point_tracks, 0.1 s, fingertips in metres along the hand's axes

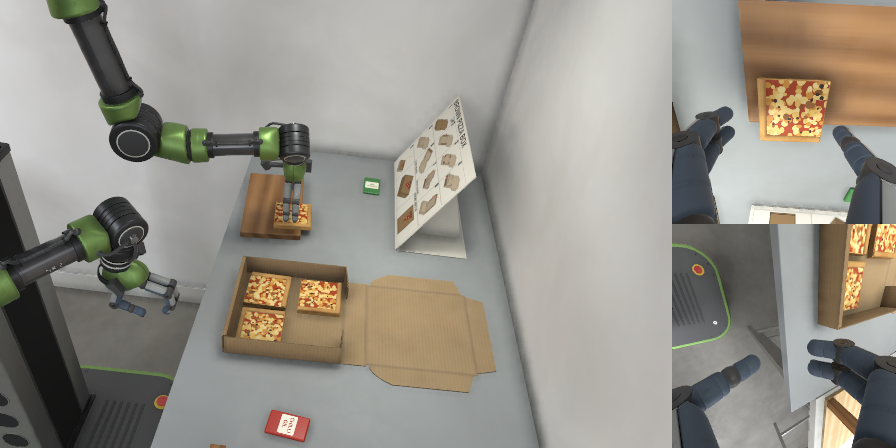R -366 180 1155, 37 73 58, 93 -26 -28, 45, tips 0 -32 130, 12 31 131, -12 31 131. L -113 -60 1491, -9 76 64, 4 -64 77, 110, tips 0 64 145, 12 -63 147, -12 -63 147. Base. Camera 1828, 9 -76 -64
0: (121.4, 271.1, 1.086)
1: (142.9, 314.2, 1.164)
2: (169.7, 307.4, 1.146)
3 thumb: (0.000, -0.032, 0.130)
4 index: (0.012, 0.031, 0.131)
5 middle: (-0.012, 0.031, 0.131)
10: (294.1, 162.5, 1.414)
11: (294.5, 185.8, 1.541)
12: (289.5, 215.7, 1.441)
13 thumb: (0.000, 0.064, 0.145)
14 index: (0.012, -0.063, 0.147)
15 middle: (-0.012, -0.063, 0.147)
base: (0.000, 0.000, 0.000)

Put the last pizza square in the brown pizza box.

0: (121.4, 271.2, 1.086)
1: (142.8, 314.3, 1.164)
2: (169.7, 307.4, 1.146)
10: (293.3, 163.6, 1.429)
11: (292.4, 186.6, 1.556)
12: (290.0, 216.4, 1.457)
14 index: (0.012, -0.062, 0.147)
